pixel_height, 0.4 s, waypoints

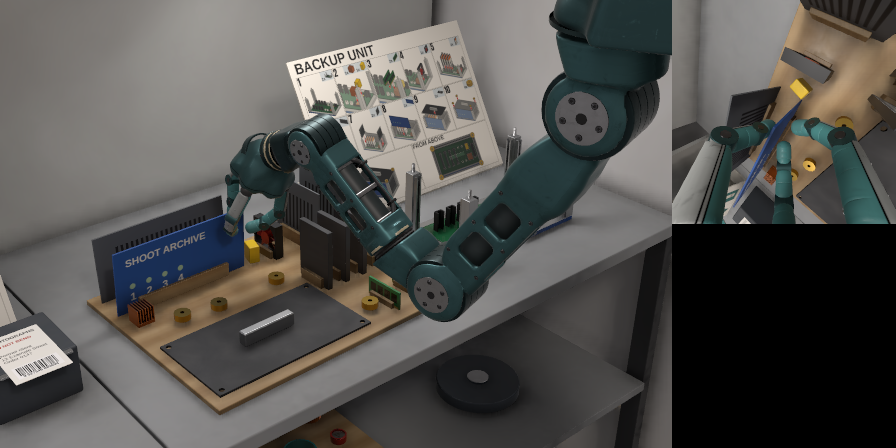R -155 713 1377, -39 90 22, 51 41 -76, 22, tips 0 -19 153, 17 10 152, -17 10 152. Base. Camera 816, 0 46 89, 100 1 0

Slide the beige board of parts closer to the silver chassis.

R243224102500500499485t500508497i500501500m500501500 B500500500
